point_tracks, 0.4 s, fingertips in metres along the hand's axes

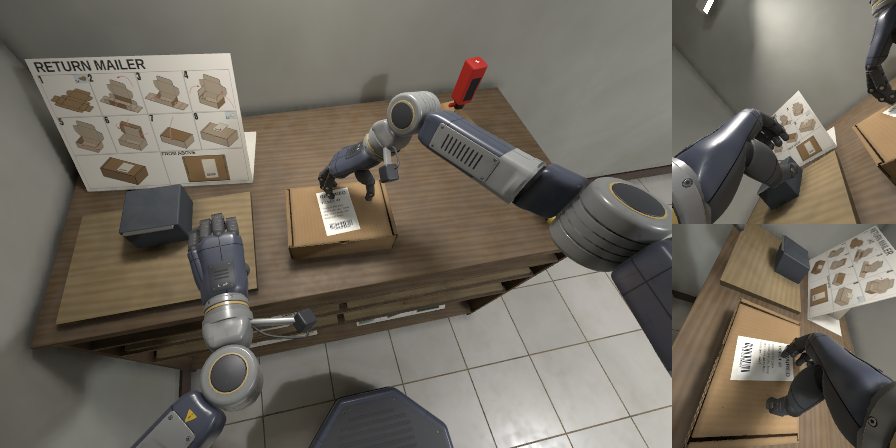R 31 -66 677, 9 55 83, -98 -12 18, 75, tips 14 5 124, 21 88 126, 3 102 126, -12 89 122, -28 91 109. L -183 28 534, -29 -25 93, 12 95 29, 37, tips 15 -21 125, 21 -74 125, 4 -71 126, -12 -72 122, -28 -77 109. Base. Camera 1473, 2 -50 -87
0: (345.7, 153.5, 0.577)
1: (370.1, 195.6, 0.668)
2: (328.3, 191.4, 0.685)
3 thumb: (0.014, 0.005, 0.124)
4 index: (0.021, 0.088, 0.126)
5 middle: (0.003, 0.102, 0.126)
6 ring: (-0.012, 0.089, 0.122)
7 little: (-0.028, 0.091, 0.109)
10: (228.5, 264.4, 0.423)
11: (234.7, 253.5, 0.542)
12: (227.7, 223.4, 0.525)
13 thumb: (0.015, -0.021, 0.125)
14 index: (0.021, -0.074, 0.125)
15 middle: (0.004, -0.071, 0.126)
16 ring: (-0.012, -0.072, 0.122)
17 little: (-0.028, -0.077, 0.109)
base: (0.000, 0.000, 0.000)

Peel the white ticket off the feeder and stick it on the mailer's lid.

0: (350.9, 176.7, 0.564)
1: (373.9, 216.3, 0.655)
2: (334.1, 212.0, 0.672)
3 thumb: (0.015, 0.006, 0.124)
4 index: (0.021, 0.089, 0.125)
5 middle: (0.004, 0.089, 0.125)
10: (228.6, 265.5, 0.420)
11: (237.5, 265.9, 0.546)
12: (224.8, 211.2, 0.516)
13 thumb: (0.015, 0.002, 0.125)
14 index: (0.021, -0.095, 0.125)
15 middle: (0.004, -0.096, 0.125)
16 ring: (-0.012, -0.096, 0.121)
17 little: (-0.028, -0.097, 0.107)
